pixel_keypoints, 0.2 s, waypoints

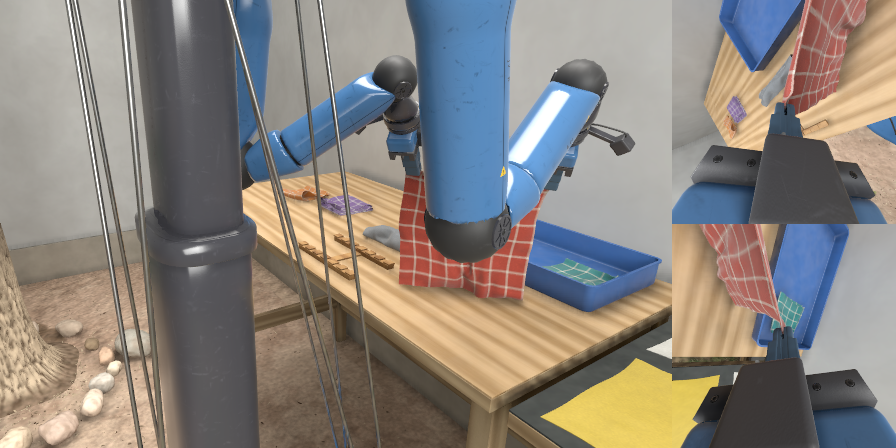R 396 -79 909, 17 57 81, 33 -80 50, 2. L 157 -114 999, 26 58 77, -30 81 -51, 2. Base. Camera 478, 1 -95 -32

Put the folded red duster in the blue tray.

R725373489711448490712439488 L565356491572426492575418489 B500500500
